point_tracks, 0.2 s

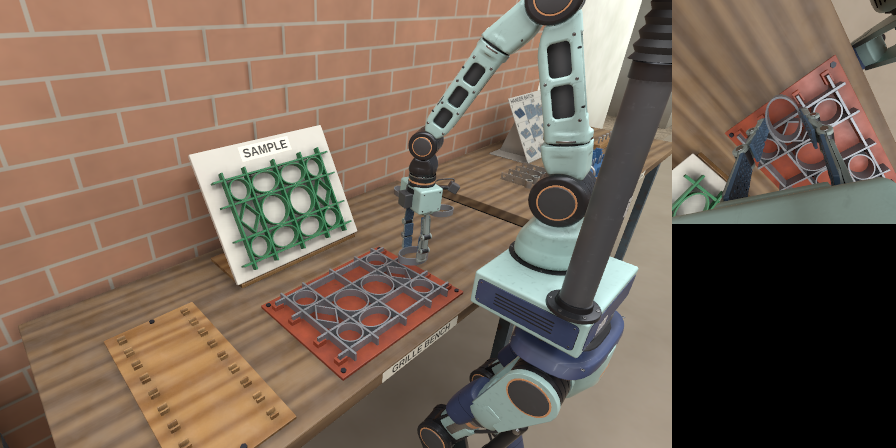R 202 61 1074, -1 87 49, 37 46 -81, 57. Base. Camera 650, 0 -88 -48
0: (417.9, 205.0, 1.015)
1: (405.6, 239.2, 1.105)
2: (421.2, 254.2, 1.042)
base: (0.000, 0.000, 0.000)

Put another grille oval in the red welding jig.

0: (413.3, 216.1, 0.964)
1: (399.5, 252.9, 1.047)
2: (418.0, 266.1, 0.995)
